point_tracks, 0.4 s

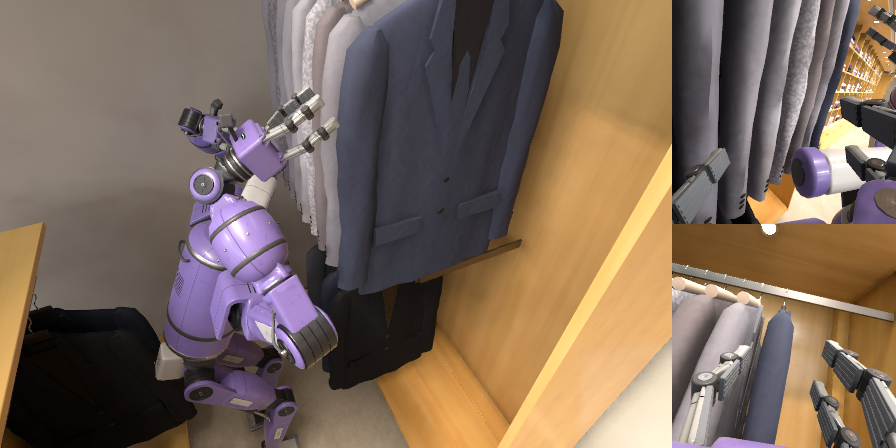R -42 -221 754, 79 -61 -10, 37 61 -70, 83. L -243 -250 1222, 89 32 -32, -41 24 -88, 128. Camera 2100, -4 -75 -66
0: (262.5, 144.6, 0.766)
1: (303.4, 93.6, 0.790)
2: (322.0, 115.8, 0.718)
10: (222.4, 130.2, 1.260)
11: (239.1, 141.7, 1.157)
12: (267.9, 138.6, 1.287)

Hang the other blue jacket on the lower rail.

0: (261.2, 141.9, 0.776)
1: (301.1, 91.0, 0.799)
2: (319.4, 112.6, 0.726)
10: (222.4, 130.2, 1.260)
11: (239.1, 141.7, 1.156)
12: (267.9, 138.6, 1.286)
